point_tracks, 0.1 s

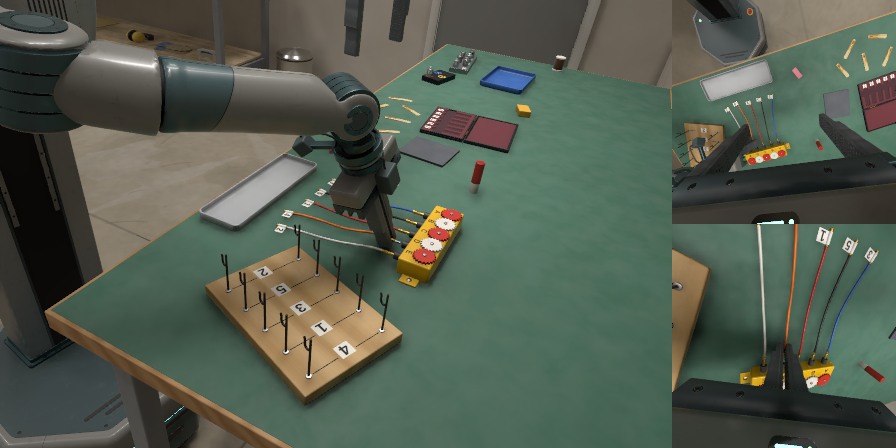R 81 20 817, 27 65 71, 46 -73 50, 4. L 67 -314 852, -7 82 57, 60 -42 68, 128. Camera 1344, 7 -82 -57
0: (368.5, 183.5, 0.732)
1: (381.7, 240.9, 0.811)
2: (387.8, 229.8, 0.823)
10: (383.5, -39.3, 0.784)
11: (396.6, 32.4, 0.902)
12: (349.6, 47.1, 0.801)

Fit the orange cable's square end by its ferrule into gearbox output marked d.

0: (371.6, 184.4, 0.731)
1: (385.2, 241.0, 0.811)
2: (390.3, 231.9, 0.821)
10: (383.4, -39.3, 0.784)
11: (396.6, 32.4, 0.902)
12: (349.5, 47.1, 0.801)
